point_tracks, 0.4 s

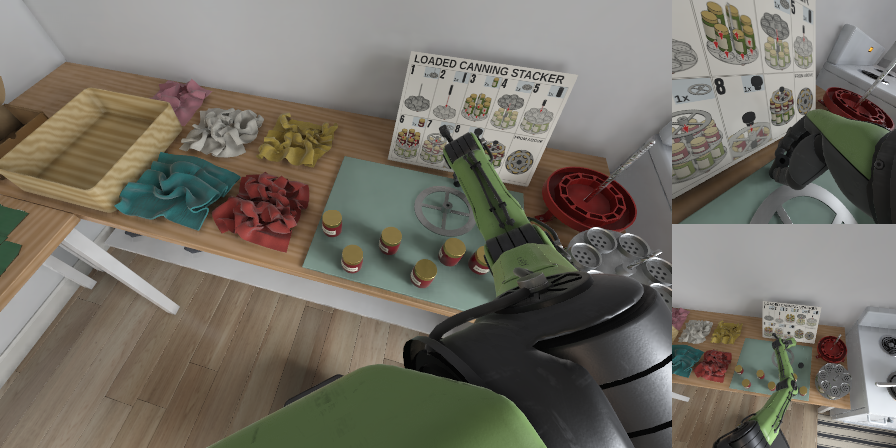R 361 -136 879, -7 30 95, 96 -23 15, 13, tips 15 31 124, 24 60 125, 6 59 125, -10 40 62. Base. Head -25 57. Camera 710, 0 -54 -84
0: (483.9, 153.7, 0.765)
1: (456.2, 176.5, 0.877)
2: (466.7, 174.1, 0.882)
3: (0.015, 0.031, 0.124)
4: (0.024, 0.060, 0.125)
5: (0.006, 0.059, 0.125)
6: (-0.010, 0.040, 0.062)
base: (0.000, 0.000, 0.000)
head: (-0.437, 0.996)

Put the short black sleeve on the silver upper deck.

0: (484.6, 152.2, 0.761)
1: (458.9, 174.8, 0.874)
2: (465.3, 173.5, 0.877)
3: (0.017, 0.048, 0.118)
4: (0.022, 0.051, 0.123)
5: (0.005, 0.051, 0.121)
6: (-0.010, 0.040, 0.059)
